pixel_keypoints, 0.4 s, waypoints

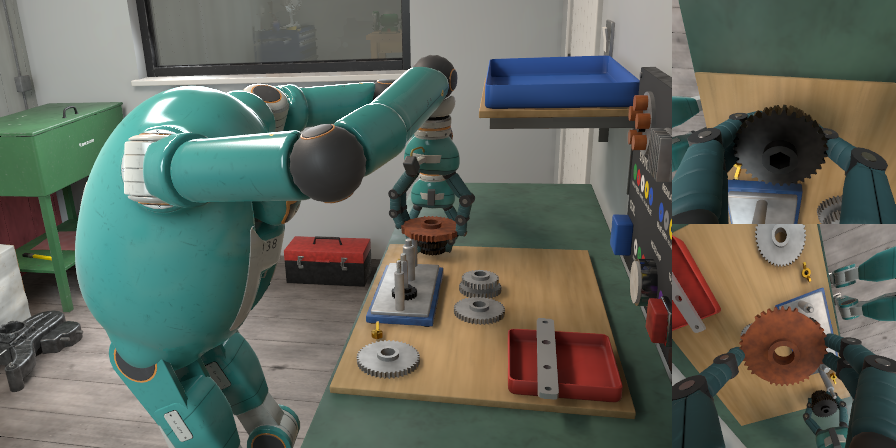R 157 -3 1115, 4 93 35, -86 -15 48, 86, tips 0 -53 145, 12 51 147, -12 50 147. L 204 44 1433, 4 94 34, 97 5 -23, 44, tips 0 33 145, 12 -27 146, -12 -29 146. Base. Camera 573, -6 -94 -34

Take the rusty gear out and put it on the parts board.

R614440441643553454584547431t500539494i500468497m500470497 L595447499606528501583527498t500468488i500527491m500529490 B500500500
